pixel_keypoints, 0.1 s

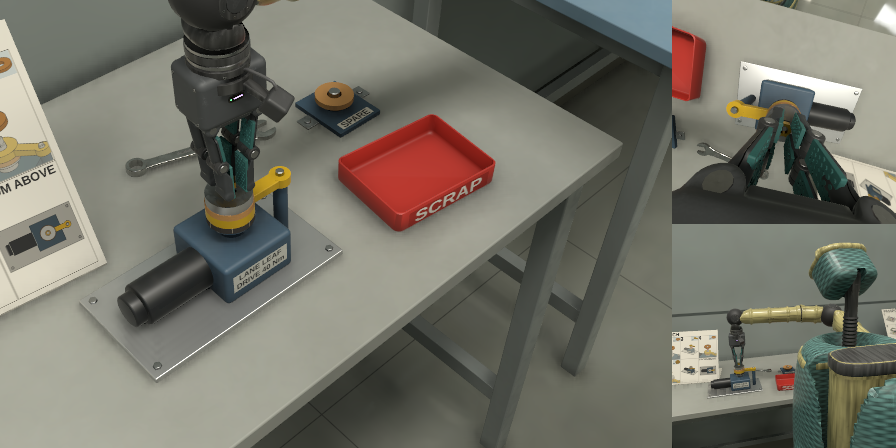R -118 -57 981, -3 70 71, -77 44 -46, 13. Camera 818, 2 -70 -71

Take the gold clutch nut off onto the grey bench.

R384287500398415497383427503
